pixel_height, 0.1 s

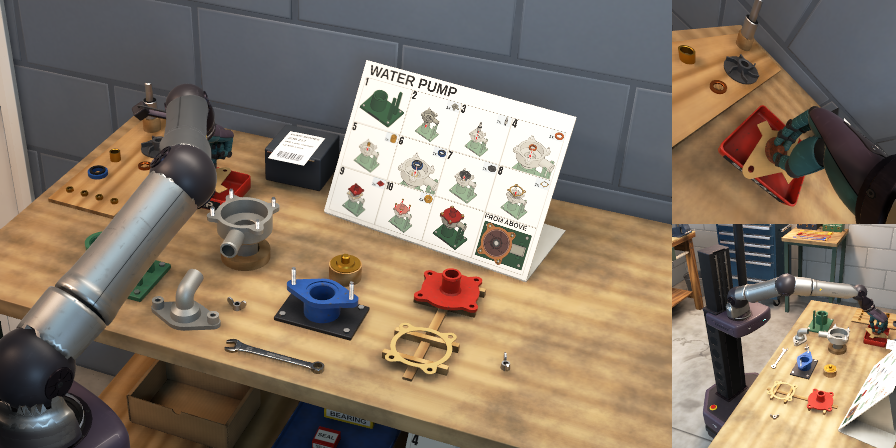R -238 1138 1875, 0 100 0, 21 0 98, 9, tips 15 32 124, 24 56 125, 6 56 125, -10 43 56, -22 42 51. Base. Camera 1187, 1 56 83, 100 -2 0

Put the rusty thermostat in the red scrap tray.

R204171050500500500508t500496500i500505500m500505500r500499500l501500500 B500500500
